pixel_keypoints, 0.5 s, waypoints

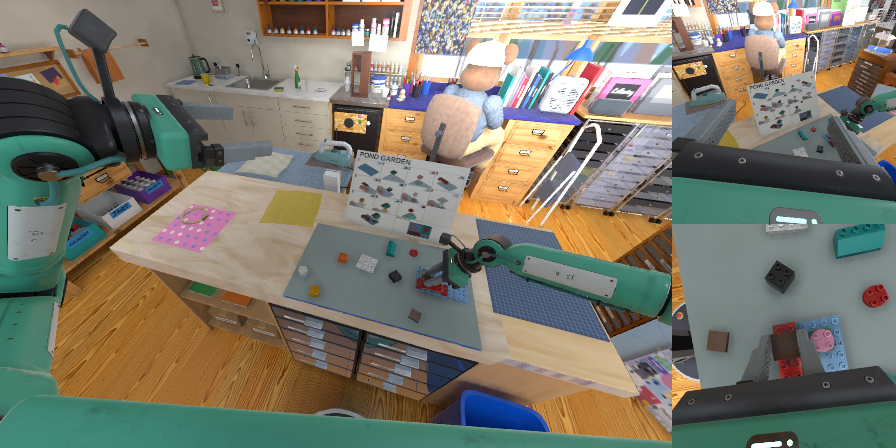R 294 170 720, -47 50 72, 33 -66 67, 31. L -145 -148 355, 69 -30 66, 66 63 -40, 110. Base. Camera 696, 0 -71 -70

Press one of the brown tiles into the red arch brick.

R625559503592584516593576488 L313361502 B500500500
